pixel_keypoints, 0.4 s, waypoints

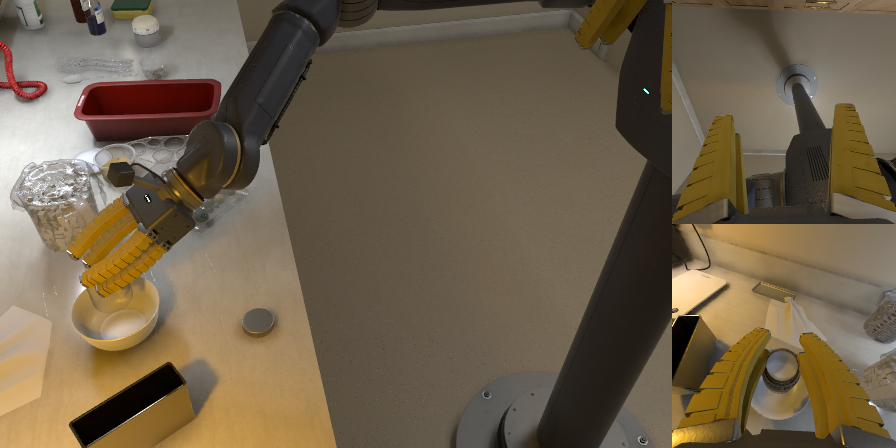R -333 64 877, -76 66 -3, -53 -58 62, 36. L 313 -155 683, 0 73 69, -34 -65 68, 110. Camera 789, 0 -73 -69

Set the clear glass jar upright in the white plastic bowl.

R325507525264608528254576521 L837122500
